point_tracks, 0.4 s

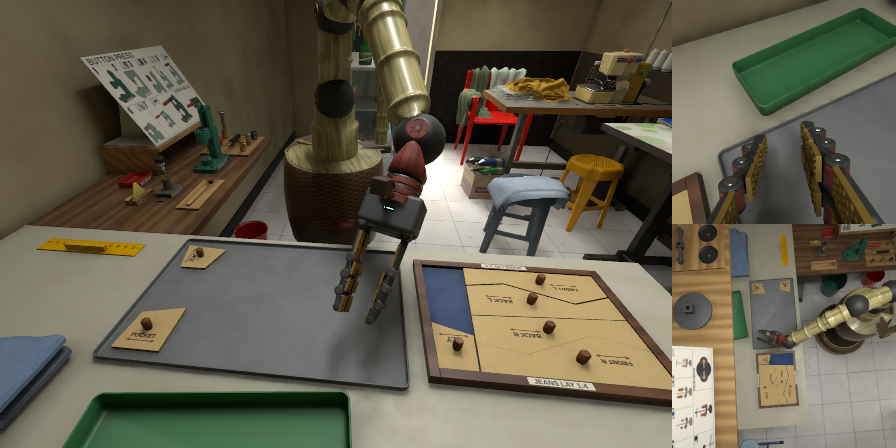R 35 122 487, -36 93 -12, -86 -28 43, 36. Camera 470, -1 -84 -55
0: (384.9, 229.8, 0.501)
1: (374.8, 310.5, 0.475)
2: (342.2, 296.4, 0.499)

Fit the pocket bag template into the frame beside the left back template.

0: (329.5, 234.5, 0.493)
1: (298.0, 311.0, 0.476)
2: (278.1, 290.4, 0.511)
